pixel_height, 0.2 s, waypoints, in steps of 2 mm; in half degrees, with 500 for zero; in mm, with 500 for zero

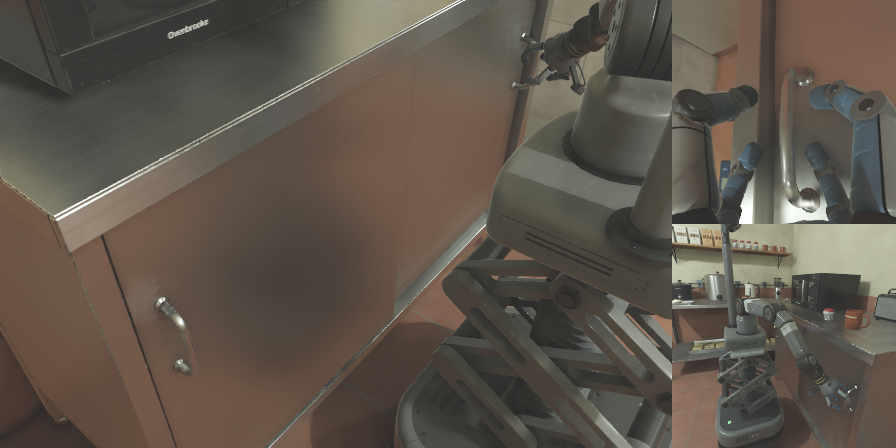R 452 579 1247, -24 70 67, -83 -51 23, 53, tips 0 -34 123, 33 0 123, 0 33 124, -33 0 123. Camera 1213, -1 64 77, 100 1 0

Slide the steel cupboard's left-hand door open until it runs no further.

R540073316499498499501t500500500i500500500m500500500r500500500
